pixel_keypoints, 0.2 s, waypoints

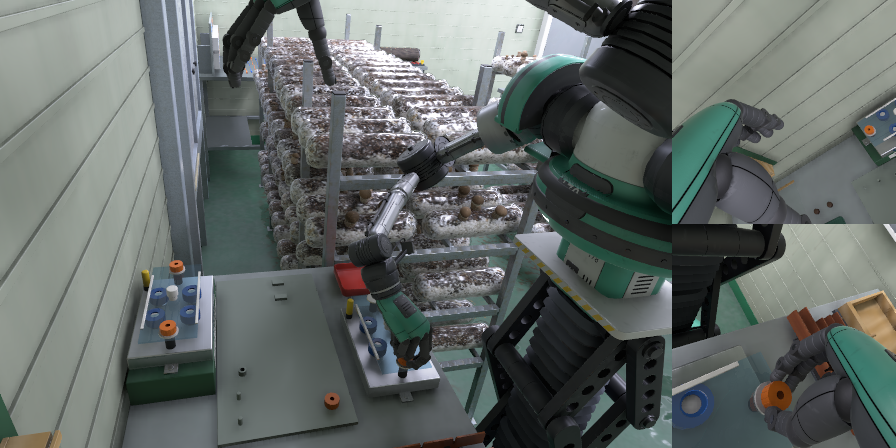R 136 253 871, -6 88 48, 72 37 -58, 20, tips 14 28 124, 24 64 125, 6 63 125, -10 41 61, -21 40 55. L -65 -185 559, -6 87 48, 97 -5 22, 96, tips 15 12 123, 21 -106 124, 4 -106 125, -13 -107 122, -28 -104 102. Base. Camera 720, 6 -87 -48

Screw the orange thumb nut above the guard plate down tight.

R578620500566687499571701502t502514496i499494499m500493497r500500498l500499499 L447125498 B500500500
